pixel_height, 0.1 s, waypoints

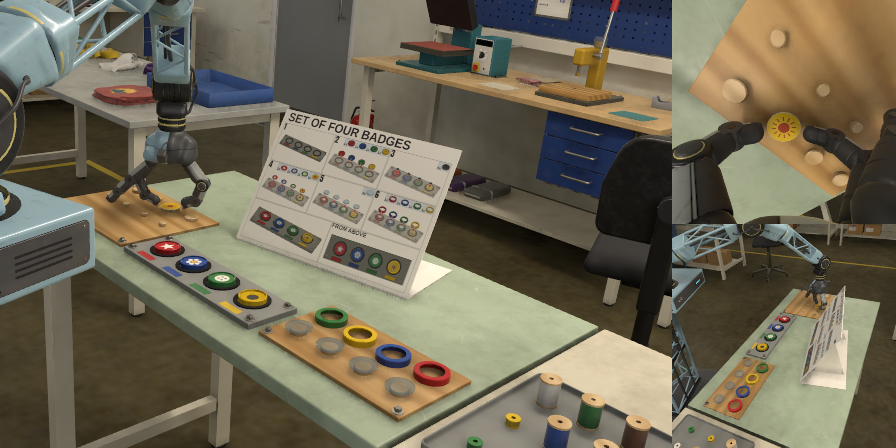R -324 600 1685, 0 100 0, -100 0 7, 48, tips 0 -37 158, 30 125 157, 0 34 161, -30 125 157. Camera 615, 3 34 94, 100 -9 0

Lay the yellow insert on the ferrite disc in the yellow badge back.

R169206008500499501501t500500500i500500501m500500500r500500500
